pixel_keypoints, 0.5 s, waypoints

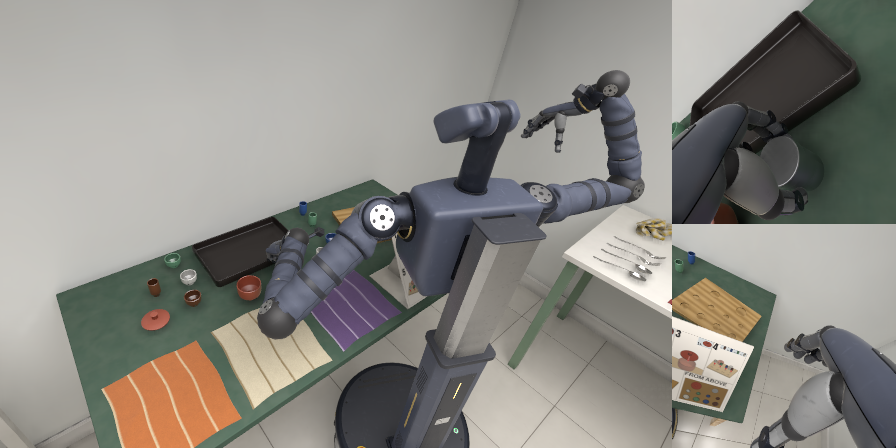R 627 -253 1152, -18 84 51, -47 -53 71, 96, tips 15 -12 123, 21 106 124, 4 106 125, -13 107 122, -28 104 102. L -184 145 1321, -7 80 60, 62 50 -60, 49, tips 15 -13 124, 24 -76 125, 6 -78 125, -10 -40 66, -21 -39 60. Base. Camera 1760, 7 -80 -59

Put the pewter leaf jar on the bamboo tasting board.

Rt500500500i500500500 L446521500450566505444554495t501483498i499508499m500509498r500500497l500500497 B500500500
